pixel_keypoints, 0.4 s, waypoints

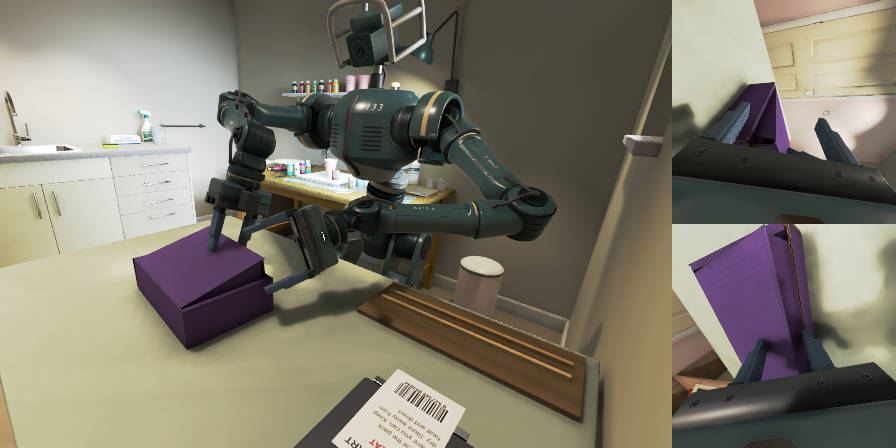R -210 42 609, -27 96 6, 64 14 76, 50. L -122 58 517, -84 34 -42, -32 -94 -12, 92. Base. Camera 342, 4 -95 -32

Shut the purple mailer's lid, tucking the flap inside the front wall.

R401447486373541502416534524 L531515388460532363472587367 B500500500
